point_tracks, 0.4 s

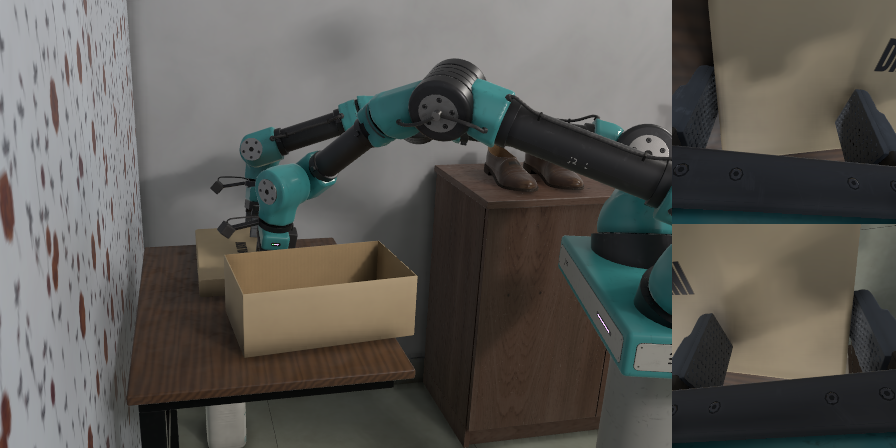R -192 15 1687, -10 99 6, -24 -9 97, 94. L -144 89 1472, -20 85 49, -17 -52 84, 94. Camera 1331, 2 -95 -32
0: (259.3, 179.3, 1.679)
1: (257.7, 231.8, 1.632)
2: (251.5, 227.2, 1.742)
10: (275.1, 216.4, 1.413)
11: (263.6, 250.6, 1.519)
12: (268.6, 281.8, 1.424)

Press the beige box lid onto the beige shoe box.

0: (261.1, 162.6, 1.660)
1: (259.2, 214.8, 1.610)
2: (253.6, 212.0, 1.721)
10: (274.8, 195.9, 1.396)
11: (264.0, 231.3, 1.503)
12: (267.5, 262.1, 1.408)
